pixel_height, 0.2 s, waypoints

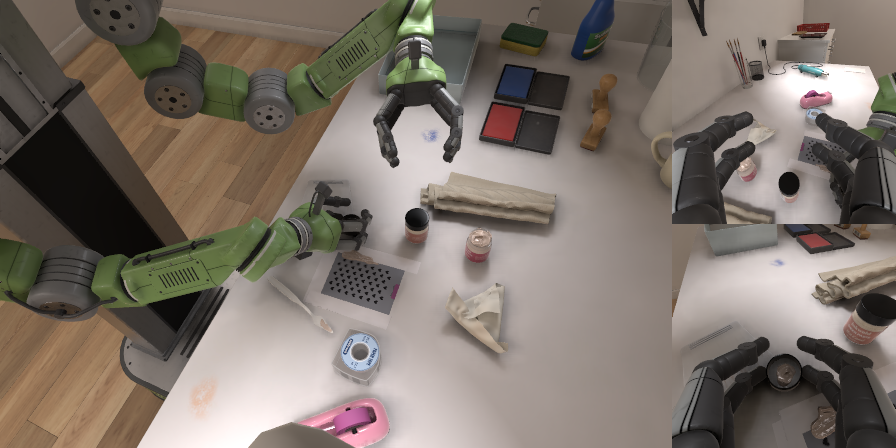R -56 707 512, 52 59 61, 76 0 -65, 28, tips 18 -22 147, 18 22 146, -18 27 147, -18 -28 147. L 65 525 492, -2 34 -94, -100 7 5, 65, tips 18 41 147, 18 -41 146, -18 -41 146, -18 41 146. Camera 736, -10 81 57, 99 12 0

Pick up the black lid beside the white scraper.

R351208058500500500502t500499500i500502500m500493499r500509499 L420151211500500500501t500500500i500499500m500499500r500501501
